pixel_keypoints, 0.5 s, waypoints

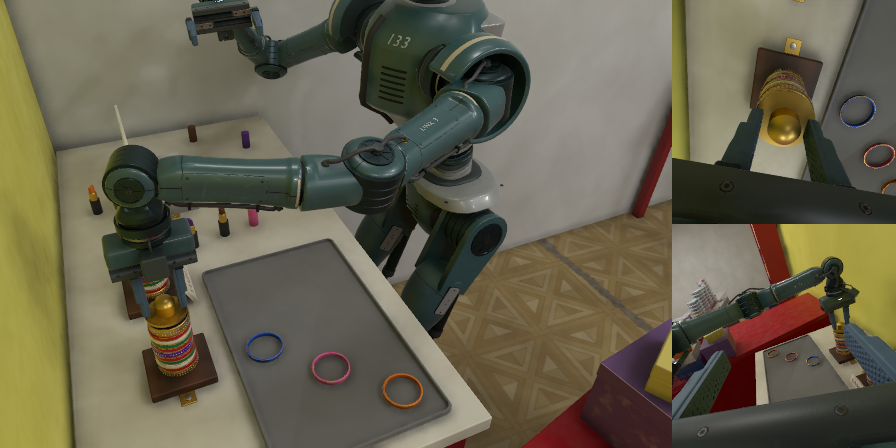R -202 -354 1034, 25 62 -74, -97 20 -16, 110. L -246 111 795, 0 81 59, 92 -23 32, 40. Base. Camera 703, 0 -81 -59

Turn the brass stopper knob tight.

R385182500 L311515501335593519321637481 B500500500
